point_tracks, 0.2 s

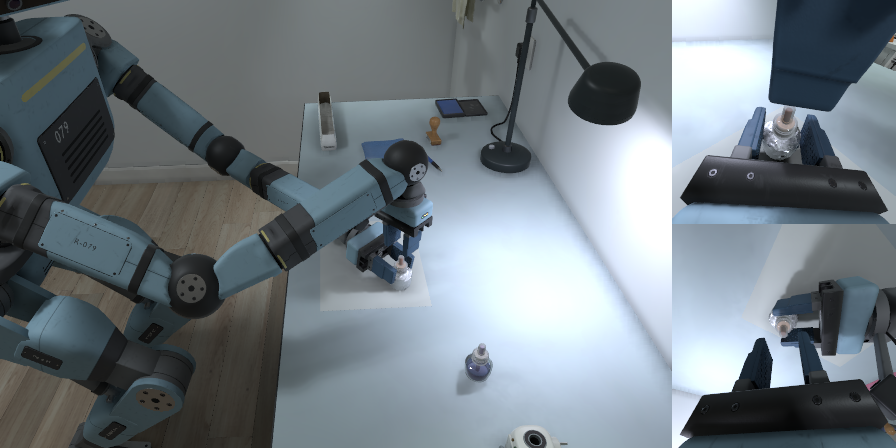R 125 34 979, 4 79 61, -70 -41 59, 34. L 125 86 1023, 69 53 -49, -72 45 -53, 44. Camera 739, -4 -79 -61
0: (403.3, 188.1, 0.906)
1: (411.9, 247.1, 0.963)
2: (389.9, 234.7, 0.995)
10: (354.8, 233.5, 1.081)
11: (387.1, 274.2, 1.006)
12: (408.0, 258.5, 1.040)

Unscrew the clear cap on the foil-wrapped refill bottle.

0: (403.5, 189.8, 0.908)
1: (412.1, 248.5, 0.965)
2: (390.1, 236.1, 0.997)
10: (354.7, 233.4, 1.081)
11: (388.1, 273.3, 1.007)
12: (407.0, 259.1, 1.038)
